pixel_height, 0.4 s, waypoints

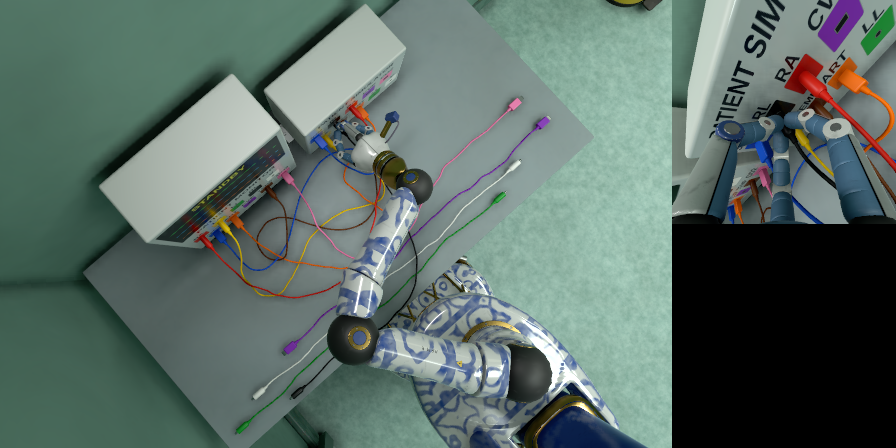R 11 1153 306, -58 54 61, 38 84 -39, 6, tips 0 -9 144, 11 3 144, -12 3 144. Base. Camera 1274, 0 100 8, 100 0 0

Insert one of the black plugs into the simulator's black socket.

R341128121500500500503t500498500i501501500m499501500 B500500500
